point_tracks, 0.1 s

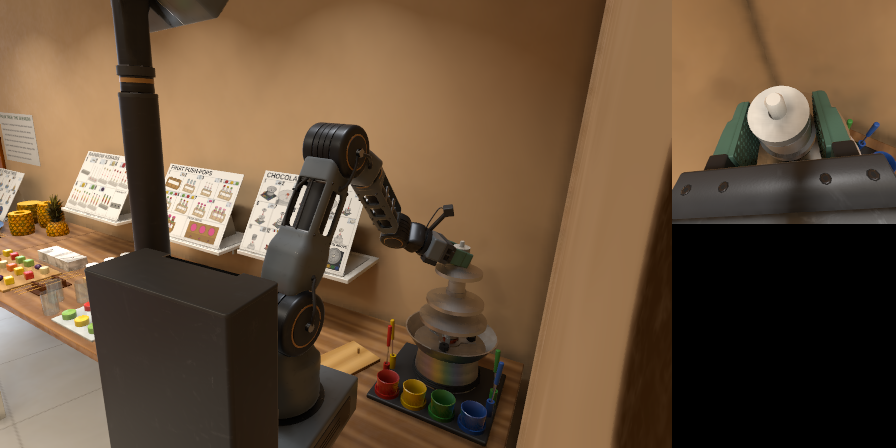R 322 81 1045, 92 35 16, 6 29 -96, 50. Base. Camera 727, 4 -96 -28
0: (418.8, 238.8, 1.026)
1: (455.6, 249.9, 1.079)
2: (465.3, 259.8, 1.012)
base: (0.000, 0.000, 0.000)

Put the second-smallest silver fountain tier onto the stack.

0: (417.7, 247.9, 1.032)
1: (454.9, 259.3, 1.081)
2: (463.2, 268.2, 1.023)
